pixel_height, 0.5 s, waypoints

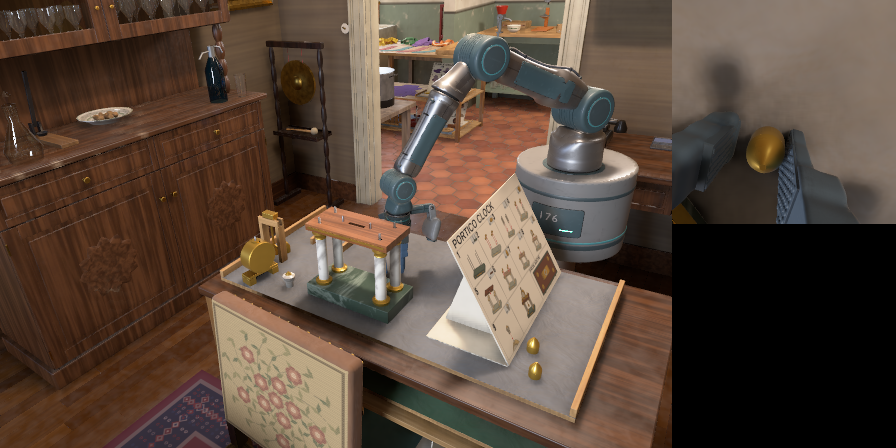R 130 771 1223, 0 100 0, 98 0 18, 34. Base. Camera 796, -3 45 89, 100 6 0

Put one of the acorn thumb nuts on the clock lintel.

R398266025500500500466 B500500500
